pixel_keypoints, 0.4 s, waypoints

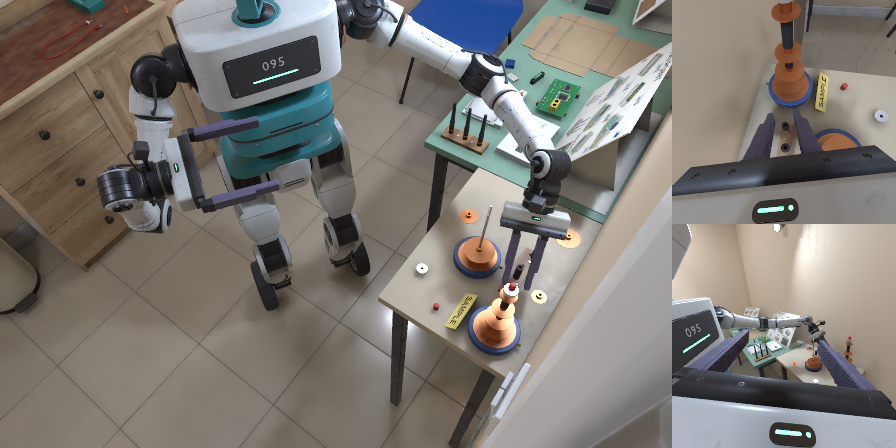R -136 -129 933, 94 -27 18, 32 88 -35, 128. L 392 123 1103, -14 93 33, -94 -23 24, 35. Base. Camera 1074, -8 -57 -82

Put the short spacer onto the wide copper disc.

R361418500415345500437445500 L689521527 B500500500
